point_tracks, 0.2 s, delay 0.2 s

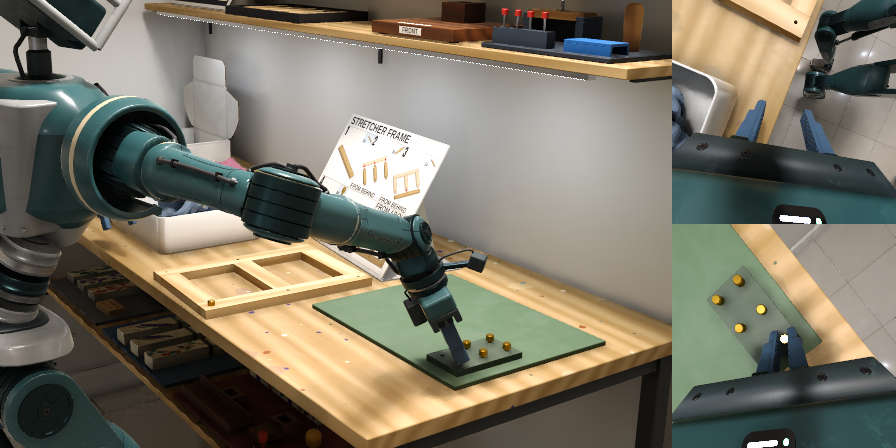R 191 200 1500, 42 86 30, 11 27 -96, 12. L -452 -5 2013, 28 96 -4, -73 18 -66, 50. Base. Camera 1445, 1 -96 -28
0: (428.1, 286.8, 1.465)
1: (455.7, 347.8, 1.515)
2: (460.5, 356.0, 1.485)
10: (102.2, 165.3, 2.018)
11: (103.0, 223.5, 1.990)
12: (132.4, 217.4, 2.036)
base: (0.000, 0.000, 0.000)

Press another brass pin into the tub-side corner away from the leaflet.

0: (428.1, 277.8, 1.461)
1: (456.6, 340.7, 1.506)
2: (459.6, 345.8, 1.487)
